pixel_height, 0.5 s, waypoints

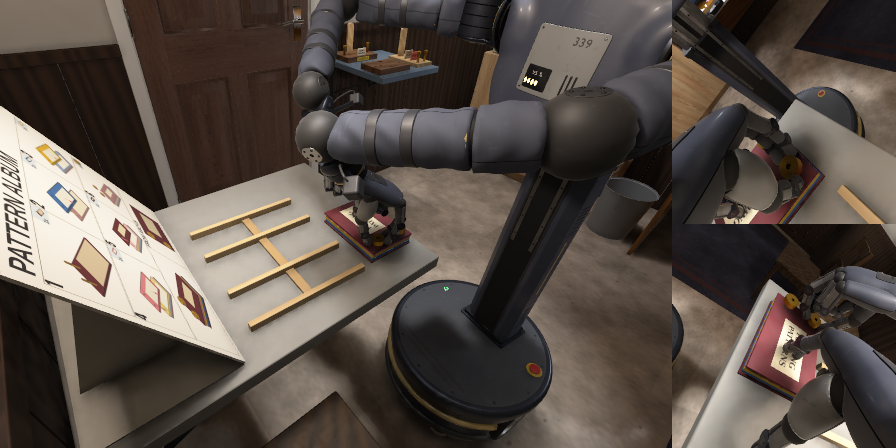R 30 414 625, 1 100 -5, 54 -5 -84, 96, tips 15 -12 123, 24 106 124, 7 107 125, -10 41 66, -21 39 60. L 92 408 491, 0 100 1, -96 1 -27, 19, tips 16 -28 124, 24 -63 125, 6 -63 125, -10 -43 56, -22 -41 51. Base. Camera 451, 2 61 79, 100 -4 0

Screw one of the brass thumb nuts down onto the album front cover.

R341200023506500502500t500501501i500499500m499497502r500500500l500500499 L377237041499398500511t500505500i500496500m500494500r500500500l501501501 B500500500
